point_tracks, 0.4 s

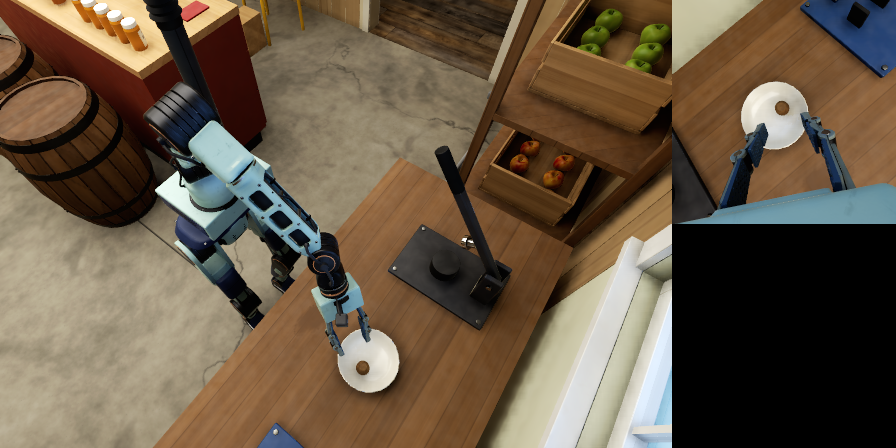R 39 283 914, 23 80 56, -89 40 -21, 60. Camera 1047, -3 -51 -86
0: (340.0, 306.0, 0.847)
1: (365.4, 331.5, 0.923)
2: (336.3, 346.9, 0.906)

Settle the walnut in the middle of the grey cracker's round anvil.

0: (341.3, 308.4, 0.850)
1: (366.6, 333.7, 0.925)
2: (337.6, 349.0, 0.909)
